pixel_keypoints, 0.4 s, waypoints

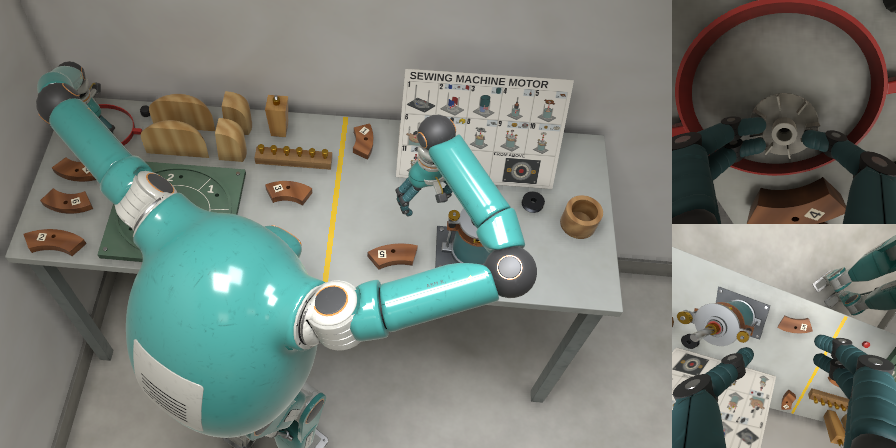R 195 -48 1629, 1 53 85, -96 25 -15, 67, tips 0 -43 146, 12 41 147, -12 41 147. L -677 -255 2111, 1 53 85, 93 30 -20, 35, tips 0 26 129, 12 -25 131, -12 -26 131. Base. Camera 1668, -1 -53 -85

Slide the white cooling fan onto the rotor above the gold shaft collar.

R593417500605459500570473500t500500500i500500500m500500500 L249323501268368502255362501t500494500i500504500m500504500 B500500500
